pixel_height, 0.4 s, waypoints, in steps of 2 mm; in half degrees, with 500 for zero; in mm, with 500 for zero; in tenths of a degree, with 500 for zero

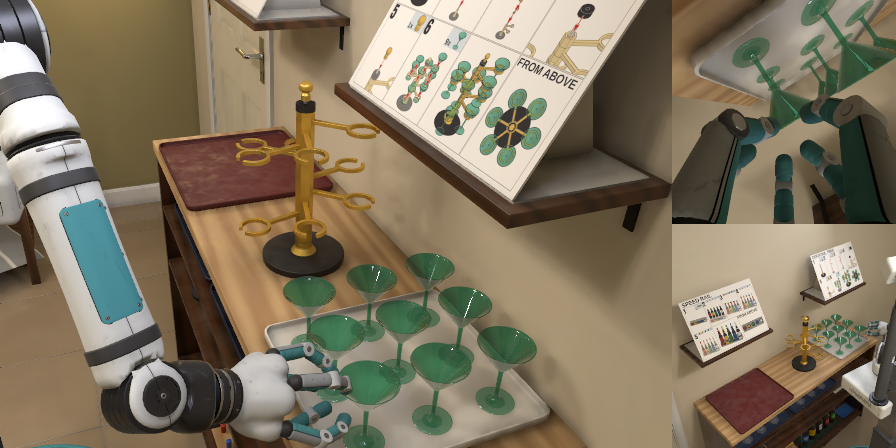R 13 596 623, 76 42 49, 36 -91 23, 30, tips 0 -20 147, 35 -11 146, 14 20 147, -15 20 147, -35 -11 147. Base. Camera 1587, 2 49 87, 100 -4 0

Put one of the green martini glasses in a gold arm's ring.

R343397482500500500501t500500500i500500500m500500500r500500500l500500500 B500500500
